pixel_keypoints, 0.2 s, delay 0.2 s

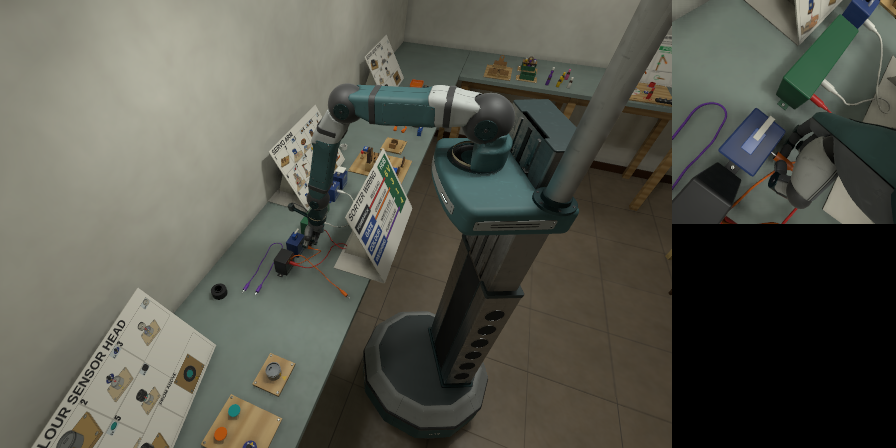R -106 94 1355, -33 93 18, 30 -8 95, 0, tips 19 34 106, 20 55 107, 6 45 62. Base. Camera 1043, 0 -72 -70

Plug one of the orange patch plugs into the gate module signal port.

R481491501470536504471536497t503516492i502484487m500501499 B500500500
